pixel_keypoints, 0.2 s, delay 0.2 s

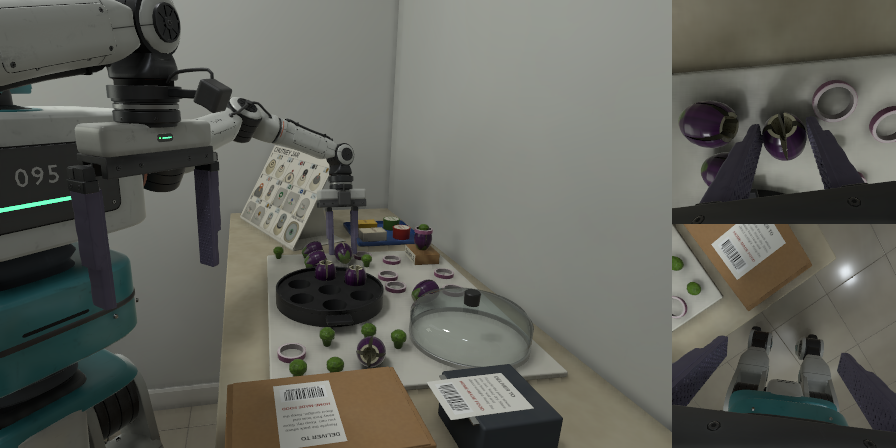R -195 55 502, -2 96 28, -52 23 -82, 128. L 19 71 1226, 3 100 3, 98 -4 21, 52. Base. Camera 455, 2 -96 -28

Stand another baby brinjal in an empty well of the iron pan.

R317413500 L505472500516536499494538501 B500500500
